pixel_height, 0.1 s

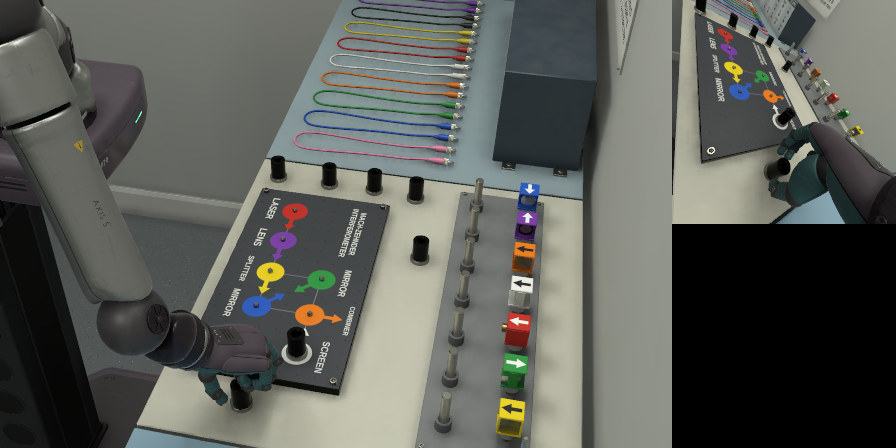R -121 880 730, 3 100 2, 84 -3 54, 36, tips 16 21 125, 23 72 125, 7 72 125, -10 41 66, -22 39 60. Base. Camera 915, 0 64 77, 100 0 0

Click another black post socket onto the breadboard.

R239392022500500500491t499505500i500495500m500495500r500500499l501500500 B500500500
